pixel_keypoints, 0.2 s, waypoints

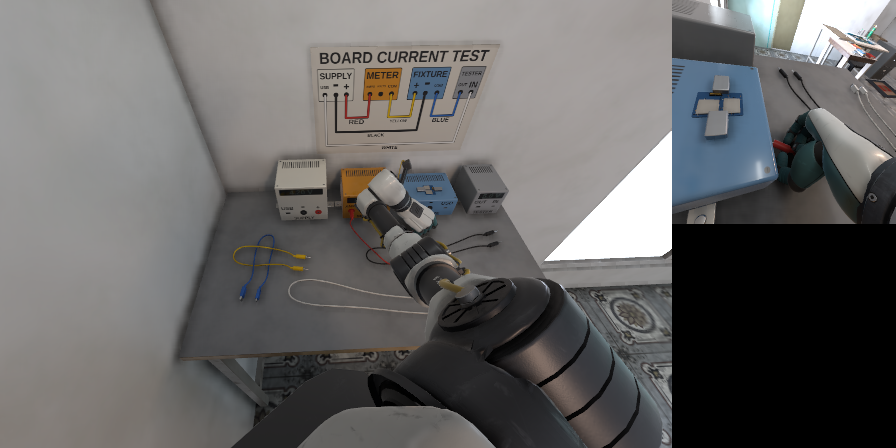R 264 3 913, 17 41 90, 87 38 -33, 5, tips 18 32 106, 18 62 107, 7 43 74, -10 40 66, -22 39 60. Base. Head -40 49. Camera 685, 0 -66 -75

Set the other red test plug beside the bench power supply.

R585475501578500499584502503t500501500i501496500m499500499r500500500l500501500 B500500500
